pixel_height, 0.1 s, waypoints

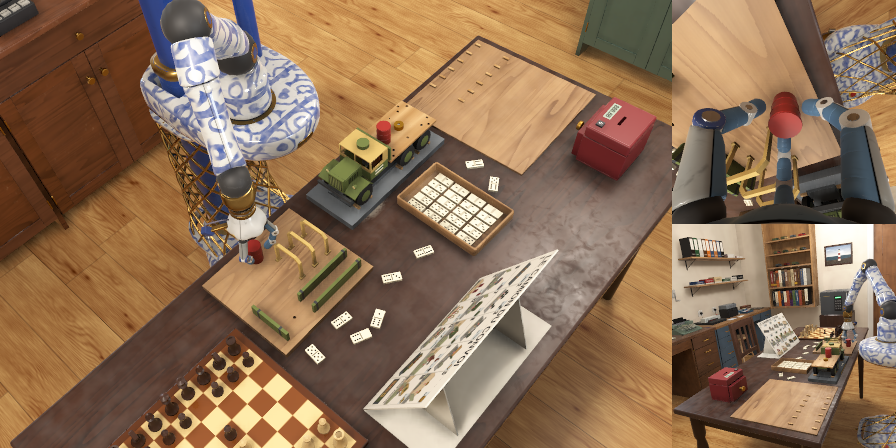R -282 1338 930, 0 100 0, 19 0 98, 48, tips 0 -32 146, 27 16 146, -27 16 146. Base. Camera 1398, -5 80 60, 100 6 0

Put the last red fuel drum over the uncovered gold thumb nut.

R253247061501501501490t500506500i495497500m504497500 B500500500
